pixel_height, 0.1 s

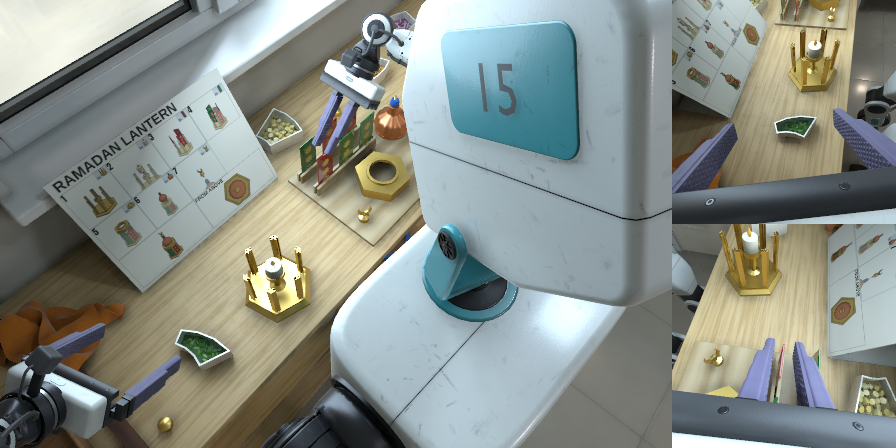R -24 808 680, -42 76 -49, -75 0 66, 25. L -312 735 208, 25 74 62, 93 0 -37, 128. Base. Camera 978, 0 86 51, 100 0 0

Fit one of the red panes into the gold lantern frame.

R324145164500500500500 L133348243 B500500500
